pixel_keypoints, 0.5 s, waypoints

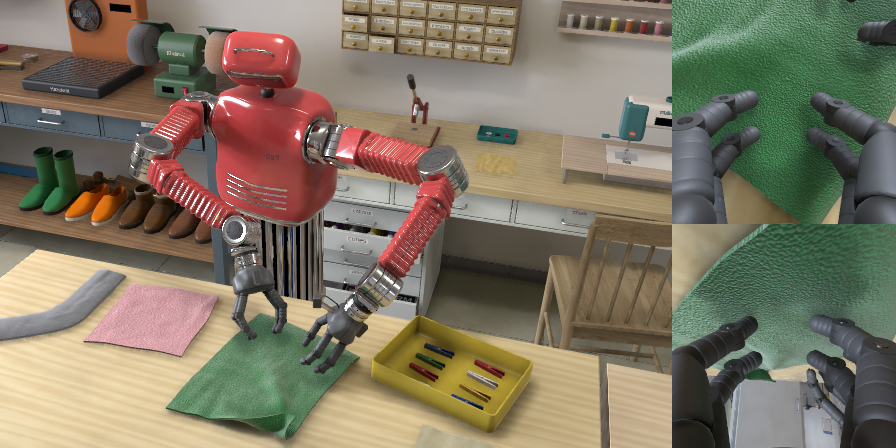R -165 244 1679, 23 97 -13, 92 -17 34, 43, tips 18 -30 147, 18 29 147, -18 29 146, -18 -29 147. L -51 287 1609, -61 68 41, 3 -49 87, 44, tips 18 30 147, 18 -30 147, -18 -30 146, -18 30 147. Camera 1074, 2 -87 -49

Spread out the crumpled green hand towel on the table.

R416587504413667503441657505t500500500i500500500m500500500r500500500 L509648504477687502476712506t500500500i500500500m500500500r500500500
